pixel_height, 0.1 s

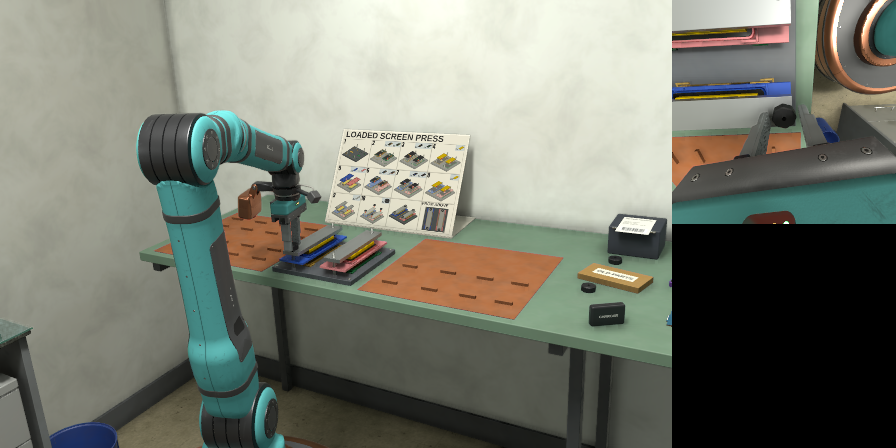R -154 605 1675, 0 100 0, -37 0 -93, 40. Base. Camera 683, -2 32 95, 100 7 0

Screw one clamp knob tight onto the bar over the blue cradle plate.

R291242078500432501500 B500500500
